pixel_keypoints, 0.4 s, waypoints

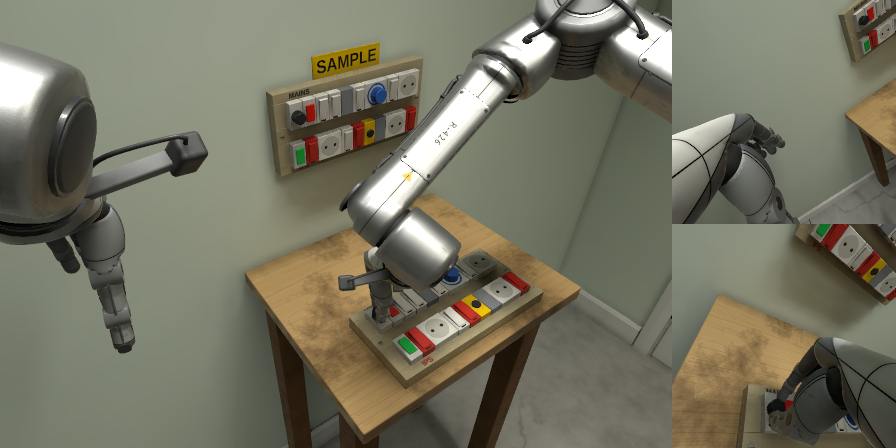R 69 133 730, 2 80 60, -14 -59 80, 6, tips 16 33 134, 17 63 135, 7 47 73, -11 44 64. L -202 60 413, 3 80 60, 56 49 -67, 104, tips 9 10 133, 25 -112 135, 6 -113 135, -11 -113 131. Base. Camera 605, -2 -80 -60

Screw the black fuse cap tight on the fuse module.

R545538498538628505546618493t501517495i502487495m500500495r500502496 L229427501296661501265542501 B500500500
